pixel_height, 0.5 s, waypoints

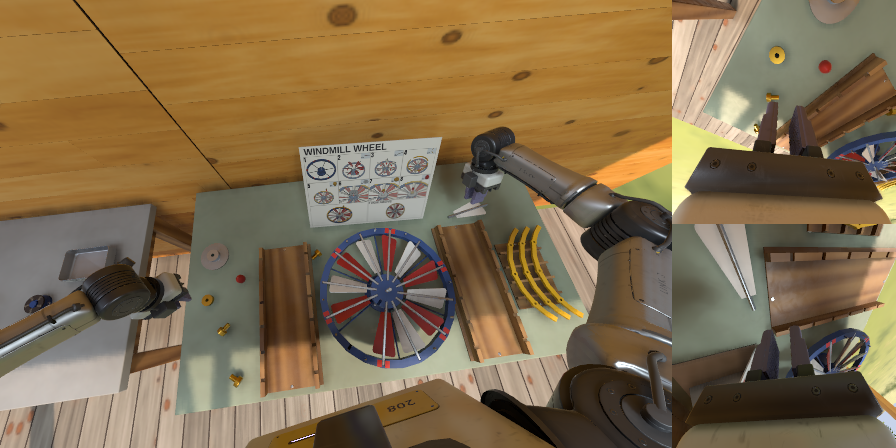R 432 645 343, 14 90 -41, 28 -43 -86, 17. L -391 606 39, 1 100 0, 79 -1 62, 18. Base. Head -15 69. Camera 801, 0 93 36, 100 0 0

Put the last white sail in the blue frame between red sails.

R451207037500499500497 L178297195 B500500500
